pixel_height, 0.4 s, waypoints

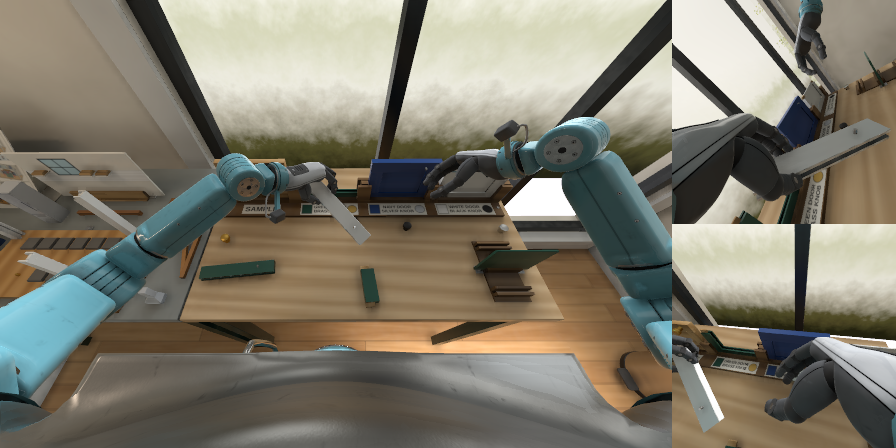R 223 378 353, -65 74 -17, 12 32 94, 34, tips 15 23 125, 24 71 126, 6 71 125. L -30 439 388, 31 93 19, -73 36 -58, 30, tips 15 -24 124, 24 -69 126, 6 -68 125. Base. Head 0 56. Camera 631, 0 83 56, 100 0 0

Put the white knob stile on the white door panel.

R402192245461533540500t500500500i500500500m500500500 L348178255529545511485t505461483i497524491m500518493 B500500500
